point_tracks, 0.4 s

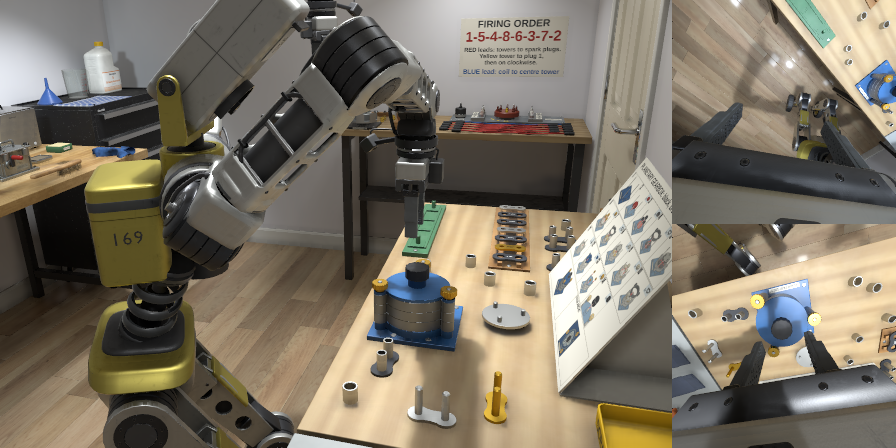R 134 -1 997, 3 94 35, 28 -34 90, 56. L -29 -337 1307, 3 94 35, 24 33 -91, 110. Base. Camera 1366, -3 -94 -35
0: (415.0, 154.0, 0.955)
1: (409.7, 230.5, 0.963)
2: (416.9, 215.4, 1.031)
10: (320.1, 15.8, 1.265)
11: (328.8, 75.5, 1.247)
12: (316.2, 70.0, 1.366)
base: (0.000, 0.000, 0.000)

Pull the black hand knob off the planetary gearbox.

0: (415.7, 164.2, 0.961)
1: (410.5, 240.2, 0.969)
2: (417.5, 224.5, 1.037)
10: (320.1, 15.9, 1.265)
11: (328.8, 75.6, 1.247)
12: (316.1, 70.0, 1.366)
